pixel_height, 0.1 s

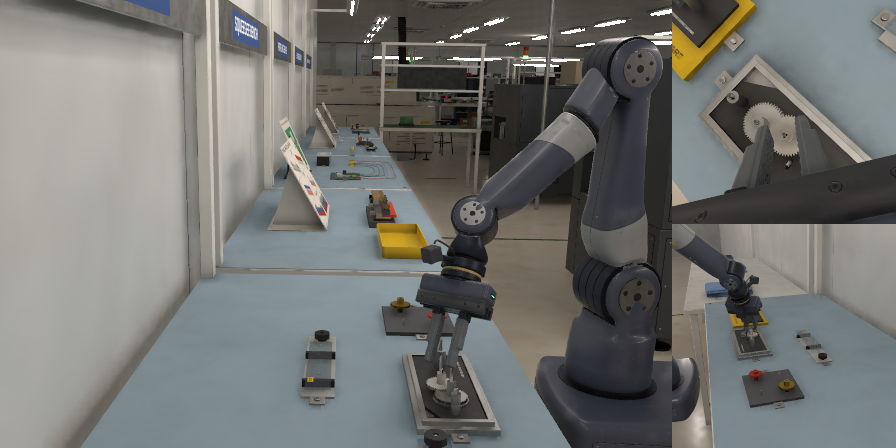R 167 411 971, -27 86 -44, -85 0 52, 24. Camera 481, 0 21 98, 100 -2 0

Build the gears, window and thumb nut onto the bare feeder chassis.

R437330099500515500500
